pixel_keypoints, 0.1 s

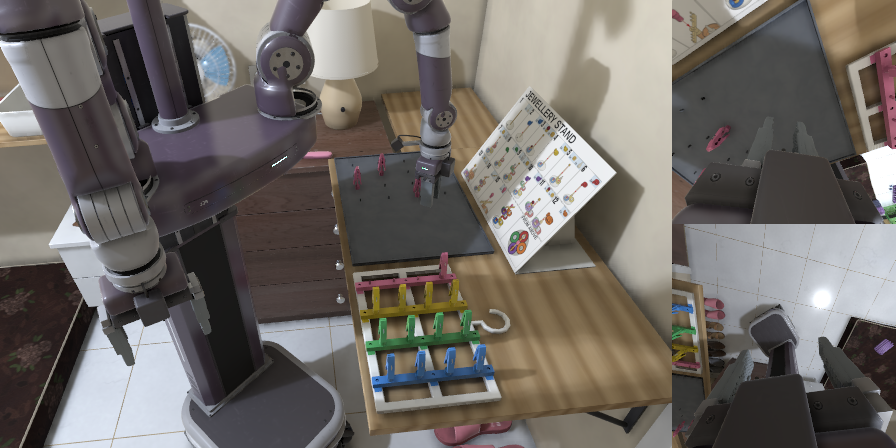R -234 156 660, 4 77 63, -88 32 -34, 94. L 229 -66 1164, 4 78 63, -53 55 -65, 30. Base. Camera 802, -3 -77 -63

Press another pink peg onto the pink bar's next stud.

R305575500371642500289692500 L595386520587457518592441520 B500500500
